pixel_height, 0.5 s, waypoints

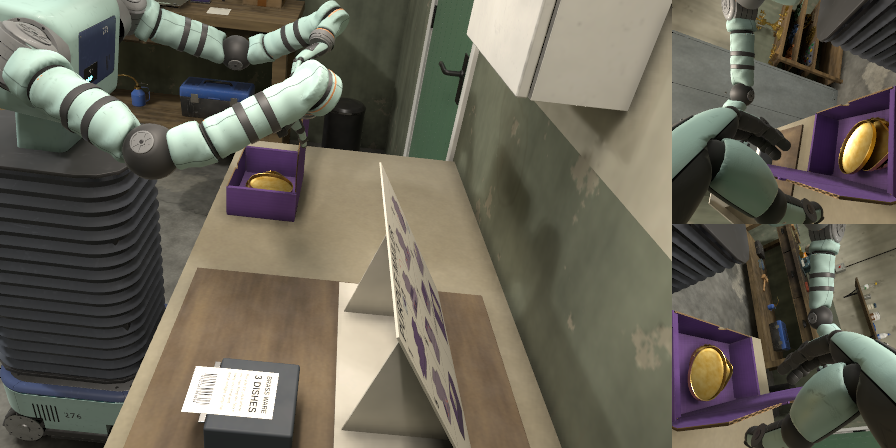R -40 426 1020, 18 90 40, -59 -22 78, 54, tips 13 6 104, 17 73 105, 4 73 105. L -28 427 1313, 15 90 -41, 65 22 72, 54, tips 13 -7 105, 17 -73 106, 3 -73 105. Base. Camera 657, 5 53 85, 99 -10 0

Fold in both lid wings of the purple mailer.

R295146190498528502499t500500500i500500500m500500500 L305107188502473502501t500500500i500500500m500500500 B500500500
